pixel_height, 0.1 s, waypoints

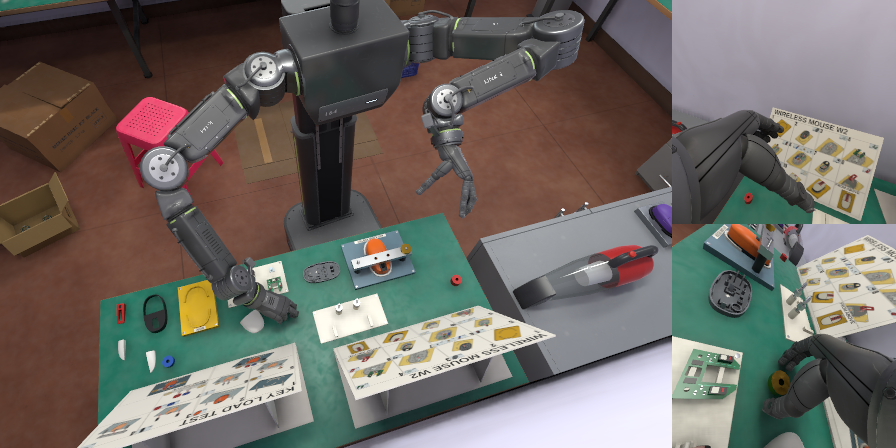R -145 1014 315, -1 100 0, 97 1 -23, 48, tips 12 9 105, 20 69 105, 5 70 105, -8 34 55, -18 33 50. L 223 657 436, -42 66 -62, -81 5 59, 81, tips 13 10 103, 18 -89 104, 3 -89 105, -11 -90 102, -24 -88 86. Base. Camera 1028, 0 87 50, 100 0 0

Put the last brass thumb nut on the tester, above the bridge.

R280309014501502500492t500505500i500495500m500495500r500500499l500500500 L441200371500500500500 B500500500
